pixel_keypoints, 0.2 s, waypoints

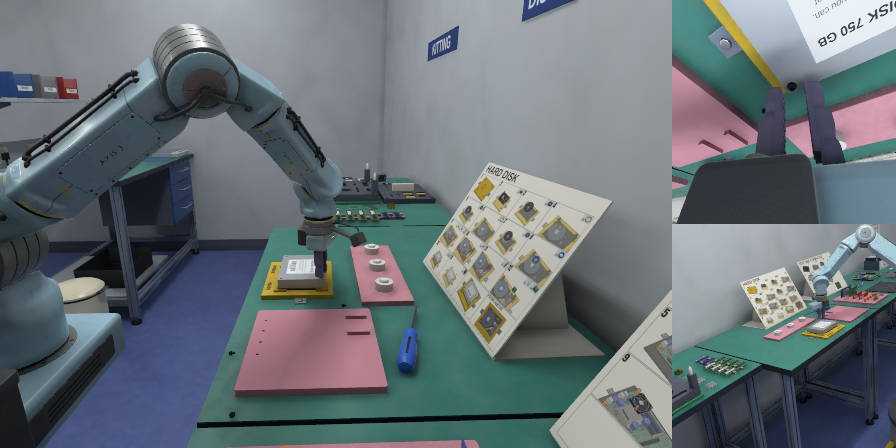R -34 100 857, 1 96 29, 26 -28 92, 16. Base. Camera 1219, 0 -96 -29

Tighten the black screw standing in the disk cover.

R483488501484571503485564497 B499500500
